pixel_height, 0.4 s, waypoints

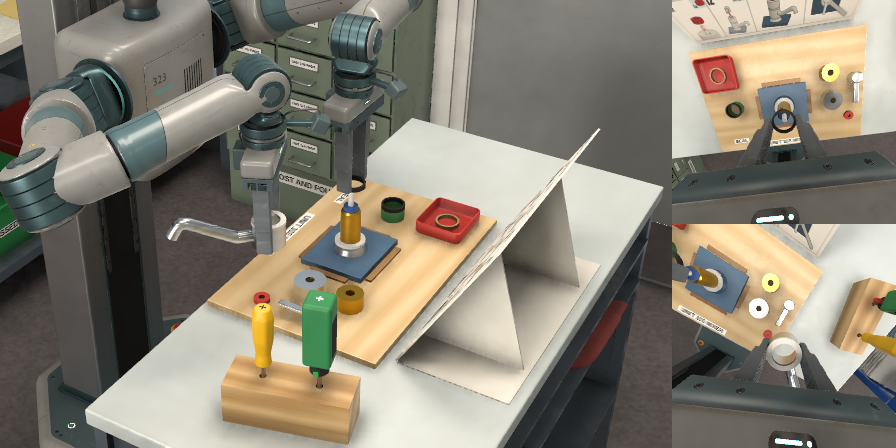R -92 970 1440, 2 100 0, -13 0 -99, 53. L 40 982 1630, 0 100 0, -49 0 -87, 43. Camera 1150, 1 55 83, 100 -1 0

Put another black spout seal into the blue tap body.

R267233180500500501490 L350203116500500500490
